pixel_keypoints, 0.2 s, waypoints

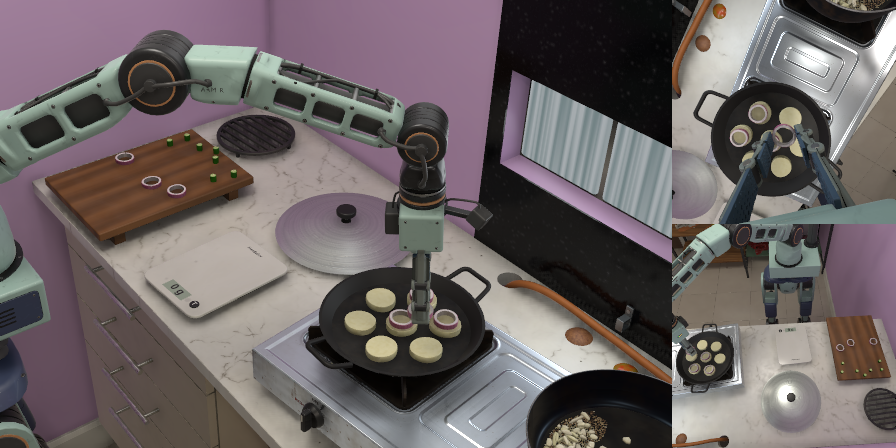R 126 112 1409, 4 82 57, -10 58 -81, 38. Base. Camera 1101, 2 -82 -57

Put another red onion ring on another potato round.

R591532496591612495591648498 B500500500
